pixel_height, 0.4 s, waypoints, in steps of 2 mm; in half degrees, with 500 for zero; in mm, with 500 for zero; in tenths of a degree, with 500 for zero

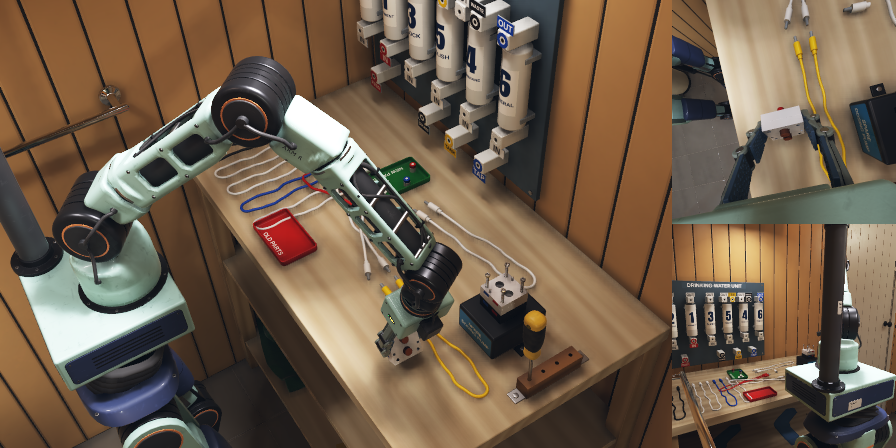R 15 1122 841, -17 94 30, 86 0 50, 57. Base. Camera 2037, -6 70 71, 100 9 0

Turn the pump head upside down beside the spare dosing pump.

R407325457448500471490 B500500500
